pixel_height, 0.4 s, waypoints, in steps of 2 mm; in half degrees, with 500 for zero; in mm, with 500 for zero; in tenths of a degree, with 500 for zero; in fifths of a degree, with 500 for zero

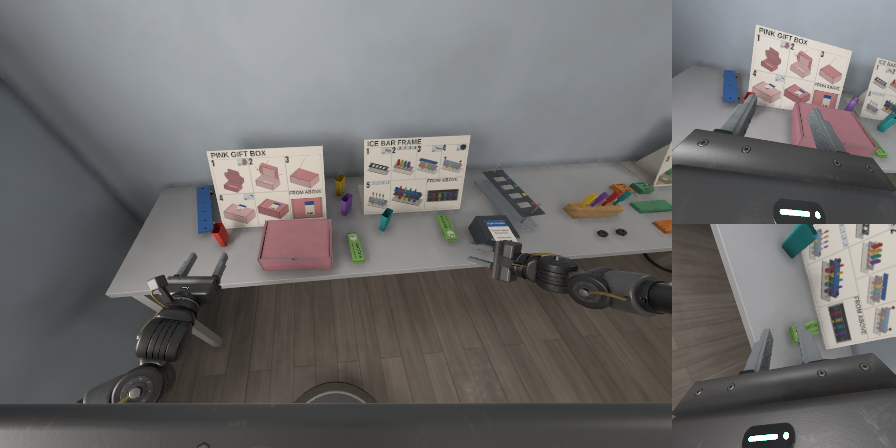R 441 646 418, -47 57 67, 2 -75 66, 34. L -336 540 331, 0 15 99, 100 0 0, 72. Base. Head 0 50. Camera 1619, 0 77 64, 100 0 0

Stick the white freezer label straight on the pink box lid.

R516252475525505492500 B500500500 E499500
